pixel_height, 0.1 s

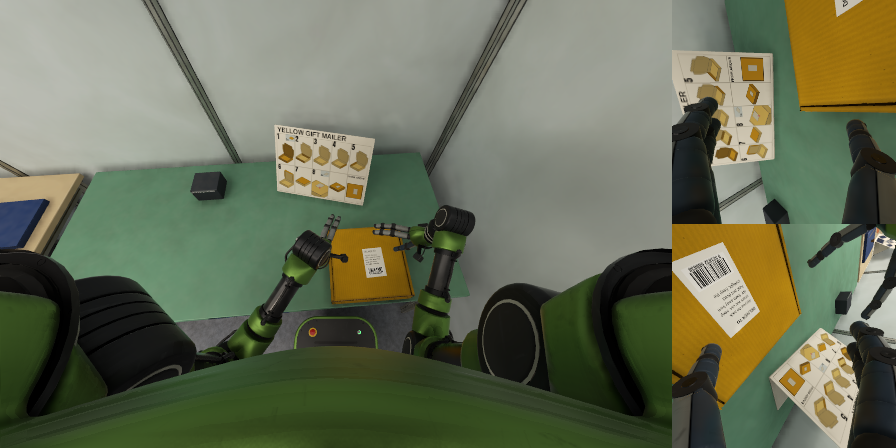R 179 708 315, -76 62 20, -60 -79 16, 126, tips 0 -75 146, 12 74 147, -12 74 147. L -19 713 324, 24 64 73, -20 77 -60, 126, tips 0 75 146, 12 -74 147, -12 -74 147. Base. Head 0 62. Camera 893, 0 88 47, 100 0 0

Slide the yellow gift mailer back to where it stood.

R387239185t500500500i500500500m500500500 L340237168499501500500t500501499i500500500m500500500 B500500500
